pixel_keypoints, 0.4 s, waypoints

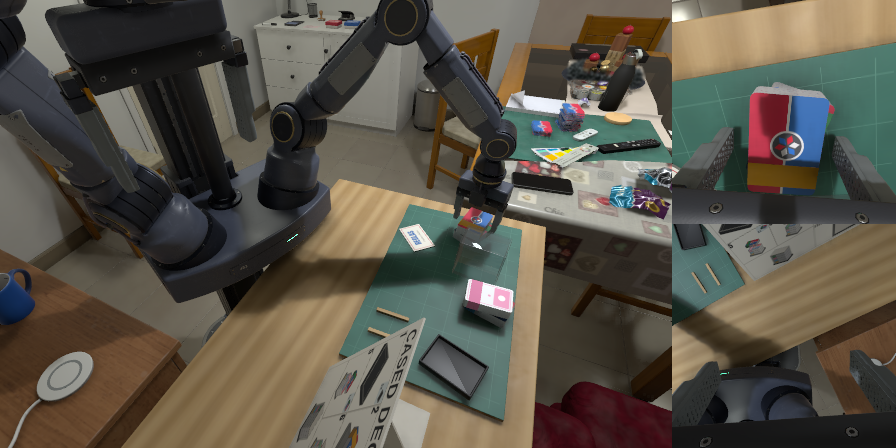R -137 -70 327, 5 74 67, -74 48 -48, 110. L 350 -9 874, 5 75 67, 77 39 -50, 84. Base. Camera 647, -5 -74 -67

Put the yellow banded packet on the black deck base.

R300165500414353500284430500 L648434499650500512625485489 B501500500
